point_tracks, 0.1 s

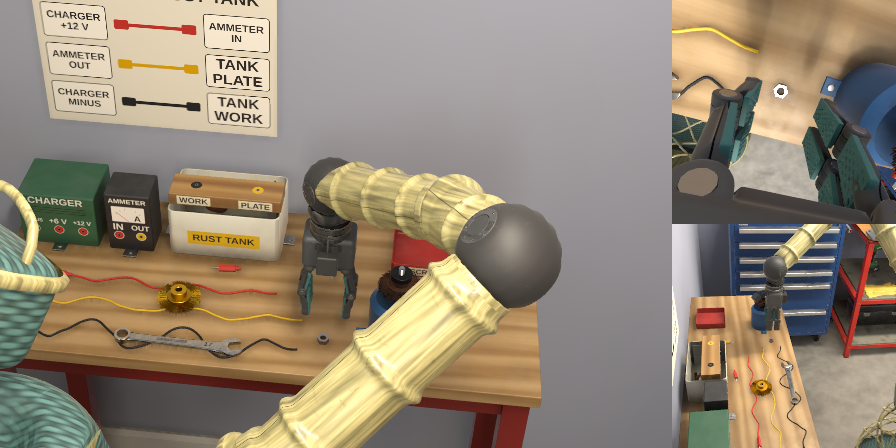R -14 121 1809, -4 77 64, 99 9 -5, 52. Camera 2111, 3 -78 -63
0: (328.8, 241.8, 1.732)
1: (304.3, 295.9, 1.811)
2: (348.4, 300.2, 1.807)

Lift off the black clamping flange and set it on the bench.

0: (343.5, 213.2, 1.699)
1: (317.8, 269.7, 1.778)
2: (362.8, 274.0, 1.774)
